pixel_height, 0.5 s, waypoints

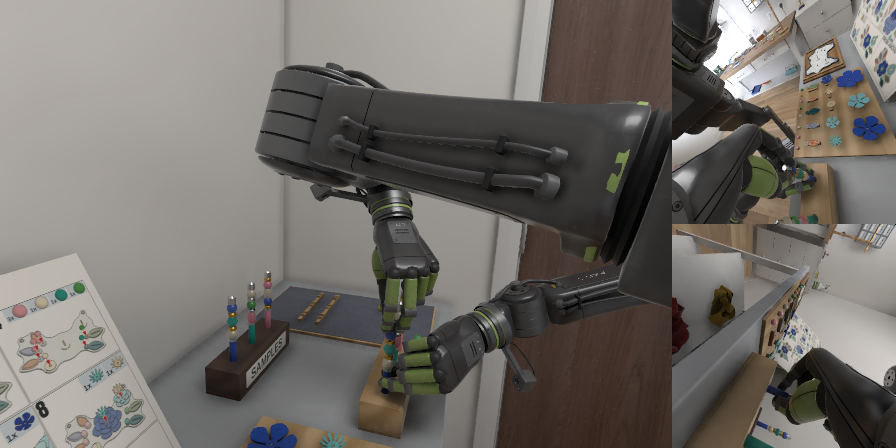R 86 334 525, -89 37 27, -30 -1 -96, 0, tips 16 36 124, 16 57 125, 7 45 63, -10 43 56, -22 42 51. L 83 248 529, 0 100 -1, -22 1 98, 2, tips 15 -38 124, 24 -55 125, 6 -56 126, -10 -43 56, -22 -42 51. Base. Camera 404, 1 21 98, 100 -3 0

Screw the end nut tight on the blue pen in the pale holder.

R389376070500500500500t502515495i503487495m500499501r500499500l501500501 L390319155500471500515t500510500i500490500m500490500r500501502l500501501 B500500500
